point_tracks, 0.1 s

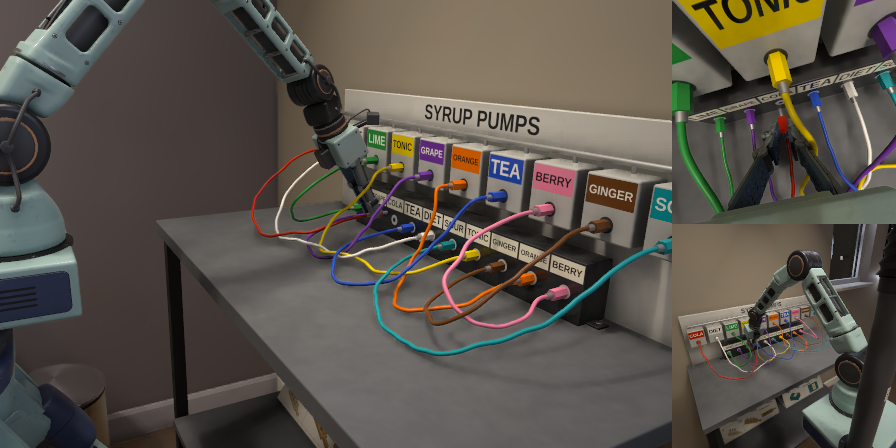R 71 -35 1193, 42 78 46, 48 25 -84, 14. Base. Camera 1221, 2 -96 -27
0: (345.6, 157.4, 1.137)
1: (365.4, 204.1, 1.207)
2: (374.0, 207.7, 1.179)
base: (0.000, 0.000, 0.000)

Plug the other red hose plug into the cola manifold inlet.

0: (346.9, 164.1, 1.137)
1: (368.3, 211.2, 1.201)
2: (373.4, 213.4, 1.184)
